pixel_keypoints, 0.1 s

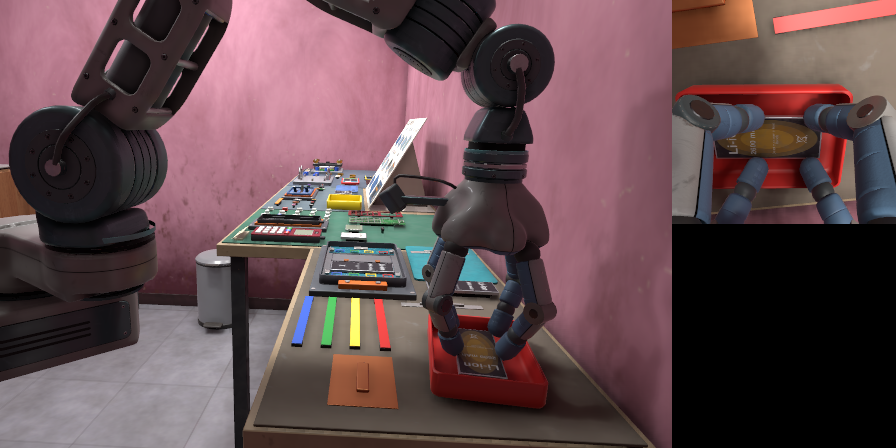R 149 111 483, -3 98 22, 82 -10 56, 51, tips 0 -36 158, 36 0 158, 0 34 157, -34 0 157. Base. Camera 240, 3 -98 -21

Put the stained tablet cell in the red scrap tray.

R650499503622674512655655494t500505499i491500497m500494498r506500498 B500500500
